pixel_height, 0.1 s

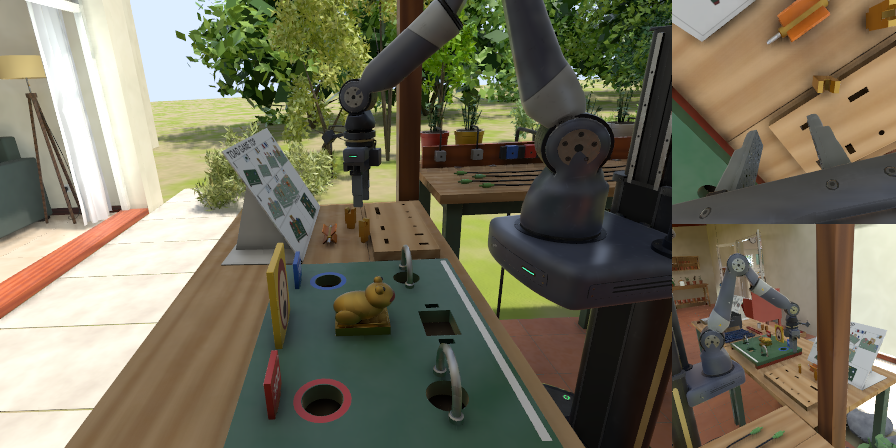R 46 257 873, 0 100 -1, 31 1 95, 49. Base. Camera 393, -2 34 94, 100 5 0

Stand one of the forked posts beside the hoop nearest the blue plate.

R356192133501504500496
